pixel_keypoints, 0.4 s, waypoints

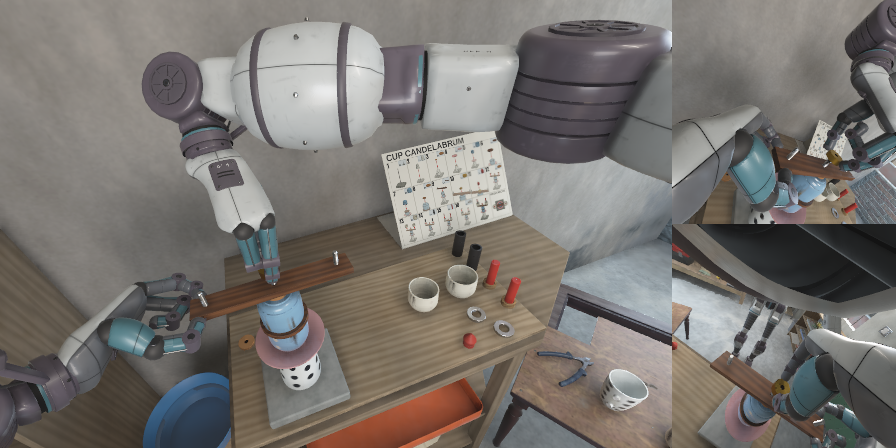R -105 58 450, 10 81 58, 42 50 -76, 13, tips 22 35 153, 23 81 154, 9 56 79. L -198 133 464, 91 5 42, 33 54 -78, 20, tips 25 -30 133, 26 -85 135, 9 -56 79. Camera 652, -10 -80 -59

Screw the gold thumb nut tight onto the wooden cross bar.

R407456503428553492431565514t500511497i502489498m500500500 L276637500371637513371618487t501491497i502511496m500500500
